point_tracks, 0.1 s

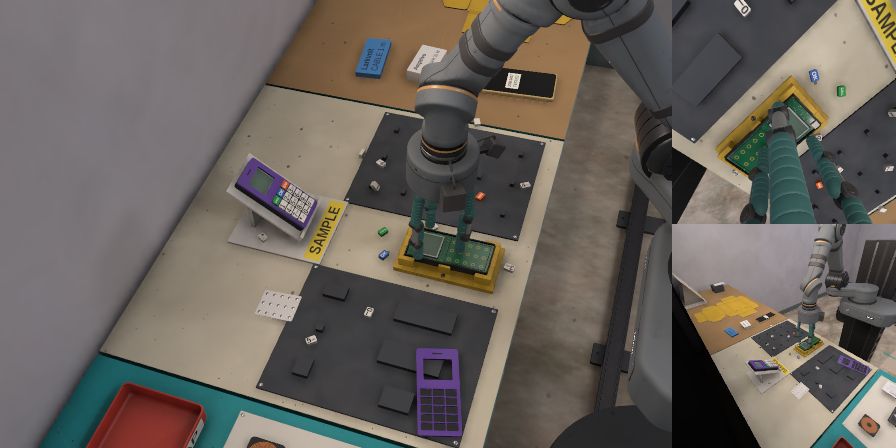R 156 22 1282, 4 64 77, -94 -24 25, 60. Camera 1830, -7 -65 -76
0: (439.4, 185.3, 1.190)
1: (460.2, 243.6, 1.272)
2: (410.6, 231.0, 1.292)

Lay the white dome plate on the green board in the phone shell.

0: (438.0, 180.7, 1.184)
1: (460.6, 239.6, 1.265)
2: (410.6, 227.6, 1.286)
